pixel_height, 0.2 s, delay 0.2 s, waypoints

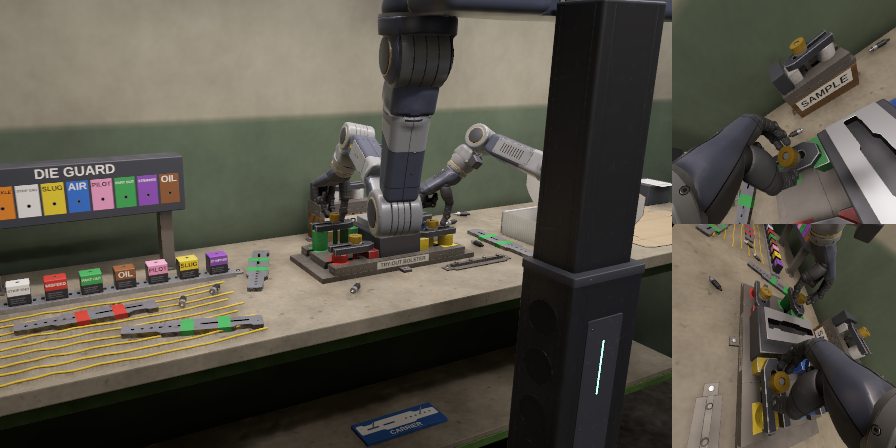R 250 416 1520, 0 100 0, -100 0 8, 38, tips 15 20 124, 24 73 125, 6 74 125, -10 40 66, -22 39 59. L 1 397 1507, 0 100 0, 54 0 -84, 37, tips 16 -21 124, 24 -73 125, 6 -73 126, -10 -40 66, -22 -39 59. Base. Camera 518, 0 27 96, 100 -1 0

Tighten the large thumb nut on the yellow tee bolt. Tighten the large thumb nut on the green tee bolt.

R432220101500501500501t499500500i500501500m500500501r500500500l500500500 L335214119499501500501t500500500i500500500m500501500r500500499l500500500 B500500500
